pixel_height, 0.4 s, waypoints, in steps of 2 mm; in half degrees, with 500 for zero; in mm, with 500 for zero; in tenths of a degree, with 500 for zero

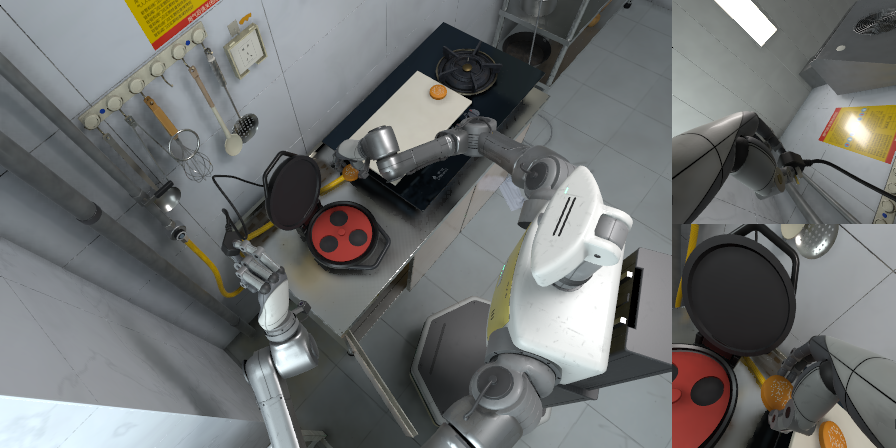R -84 1188 740, 1 100 0, -83 1 56, 48, tips 13 18 134, 26 81 135, 6 82 135, -11 45 64. L -260 729 296, -73 -33 60, -51 85 -15, 3, tips 18 -43 131, 17 -76 134, 7 -49 68, -11 -46 60. Base. Camera 1953, -10 90 42, 99 11 0

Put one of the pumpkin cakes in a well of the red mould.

R332219343500502500485t500505499i499498500m500498500r500499500 L235252613500500500497t499465480i511560461m500501500r500500500 B500500500
